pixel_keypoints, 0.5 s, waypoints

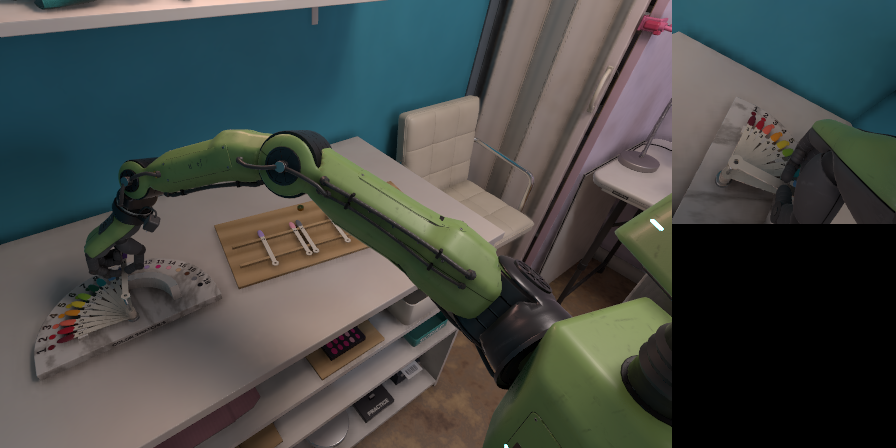R -415 99 758, 1 75 66, -95 22 -23, 0, tips 17 35 106, 19 55 108, 6 43 70, -10 41 62. Base. Camera 659, 4 -77 -64

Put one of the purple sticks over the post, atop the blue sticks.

R263509505295574505281579504t500501499i500499499m500500501r500500500 B500500500
